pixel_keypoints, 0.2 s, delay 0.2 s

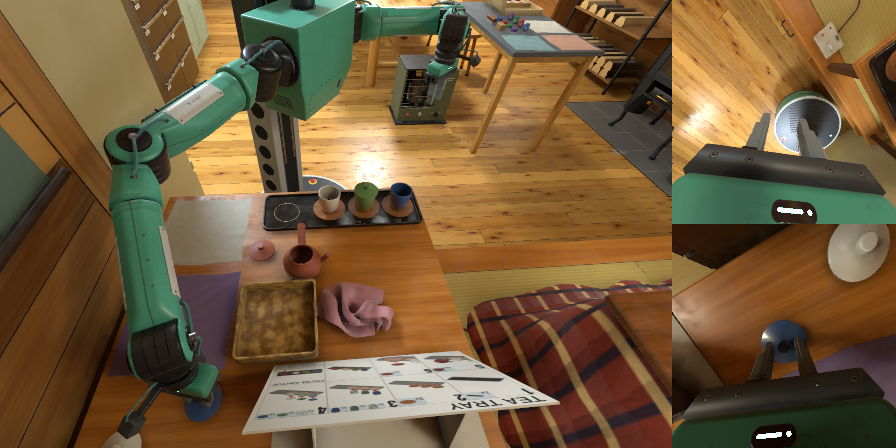R -273 345 603, -4 74 67, -98 -15 11, 30. L 336 -433 1042, -3 64 76, -71 53 -47, 40. Base. Camera 725, 2 -65 -76

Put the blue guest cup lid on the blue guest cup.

R345720504 L607256500 B500500500
